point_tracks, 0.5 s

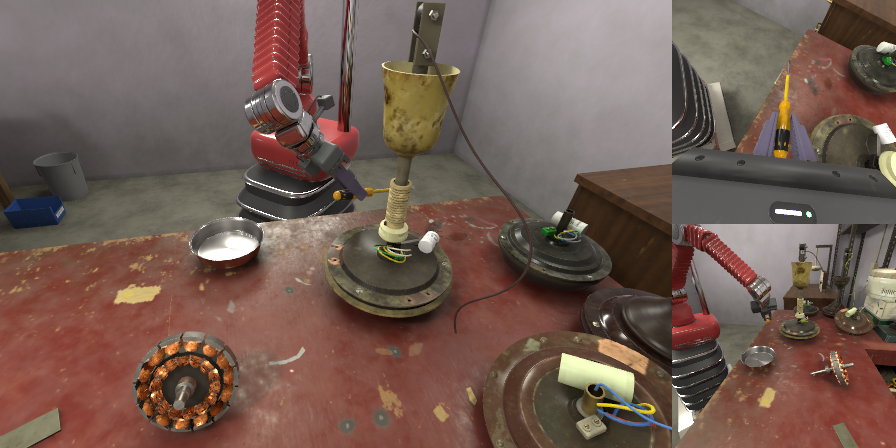R 47 -75 783, 57 47 67, 53 40 -74, 23. Camera 479, 4 -82 -57
0: (324.6, 159.0, 0.703)
1: (350.5, 187.4, 0.799)
2: (361.2, 193.5, 0.767)

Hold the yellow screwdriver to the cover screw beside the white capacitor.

0: (348.3, 121.4, 0.680)
1: (365.2, 162.2, 0.773)
2: (372.6, 163.2, 0.761)
